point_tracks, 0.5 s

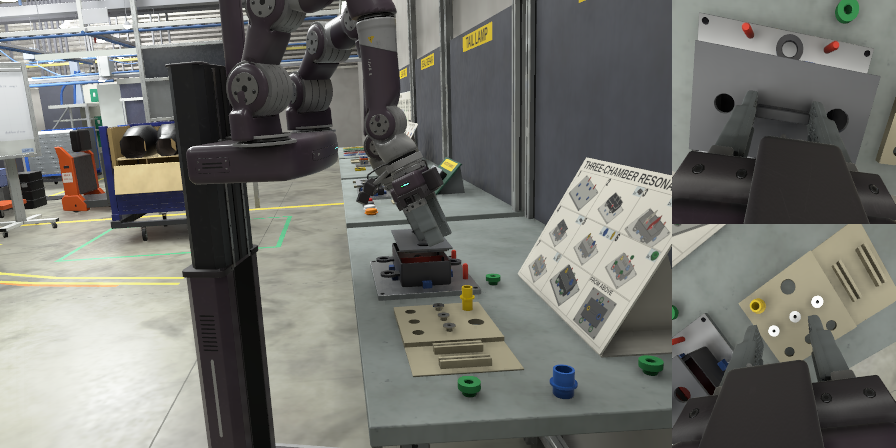R 187 18 996, 43 90 2, -41 21 -89, 50. L 196 15 1270, 45 87 19, 0 21 -98, 54. Base. Camera 410, -7 -98 -21
0: (409.1, 173.8, 0.994)
1: (441.8, 228.9, 1.027)
2: (432.6, 237.5, 0.964)
10: (397.1, 184.0, 1.247)
11: (421.6, 233.3, 1.234)
12: (416.8, 226.2, 1.306)
base: (0.000, 0.000, 0.000)

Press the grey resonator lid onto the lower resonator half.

0: (409.1, 173.8, 0.994)
1: (441.8, 228.9, 1.026)
2: (432.6, 237.6, 0.964)
10: (397.1, 194.9, 1.254)
11: (421.2, 243.5, 1.245)
12: (417.0, 236.8, 1.308)
